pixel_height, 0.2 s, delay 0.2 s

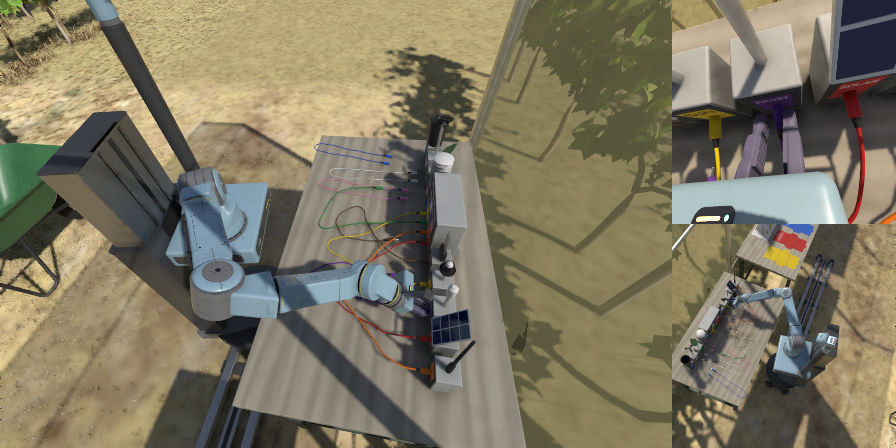R 180 759 317, 75 65 -14, -17 -2 -99, 17. Camera 812, -5 77 63, 100 6 0

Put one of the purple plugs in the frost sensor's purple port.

R418308059500500500509
